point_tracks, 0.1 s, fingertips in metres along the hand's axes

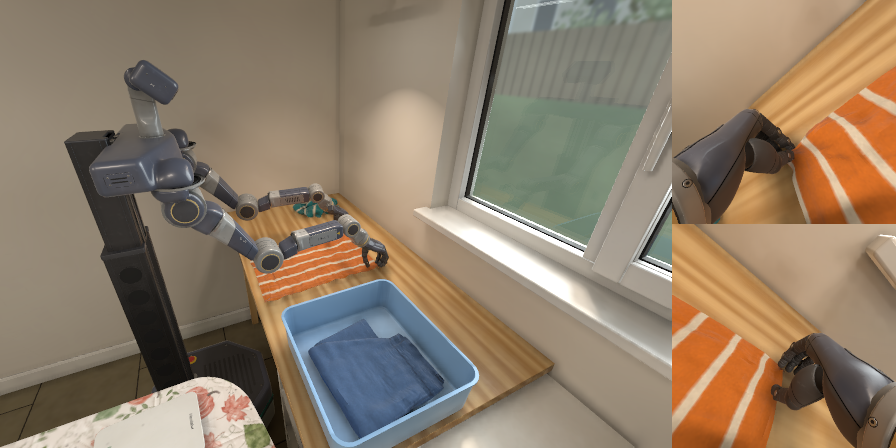R 148 157 1250, 3 88 47, 91 -22 35, 28, tips 15 25 124, 21 68 125, 4 69 125, -13 69 122, -27 71 109. L 23 27 1494, 0 87 50, -91 21 -36, 0, tips 17 -41 124, 23 -52 126, 3 -45 124, -13 -47 122, -27 -49 109. Base. Camera 1542, 0 -89 -46
0: (372.5, 236.3, 1.193)
1: (366.6, 263.5, 1.242)
2: (377.0, 260.3, 1.259)
3 thumb: (0.015, 0.025, 0.124)
4 index: (0.021, 0.068, 0.125)
5 middle: (0.004, 0.069, 0.125)
6 ring: (-0.013, 0.069, 0.122)
7 little: (-0.027, 0.071, 0.109)
10: (339.9, 206.3, 1.435)
11: (337.8, 229.1, 1.491)
12: (341.6, 228.2, 1.498)
13 thumb: (0.017, -0.041, 0.124)
14 index: (0.023, -0.052, 0.126)
15 middle: (0.003, -0.045, 0.124)
16 ring: (-0.013, -0.047, 0.122)
17 little: (-0.027, -0.049, 0.109)
base: (0.000, 0.000, 0.000)

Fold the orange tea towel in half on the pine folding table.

0: (372.3, 239.1, 1.200)
1: (366.4, 266.1, 1.248)
2: (376.8, 262.8, 1.265)
3 thumb: (0.014, 0.024, 0.124)
10: (339.9, 206.3, 1.435)
11: (337.9, 229.1, 1.491)
12: (341.6, 228.2, 1.498)
13 thumb: (0.019, -0.071, 0.109)
14 index: (0.019, -0.033, 0.118)
15 middle: (0.005, -0.038, 0.121)
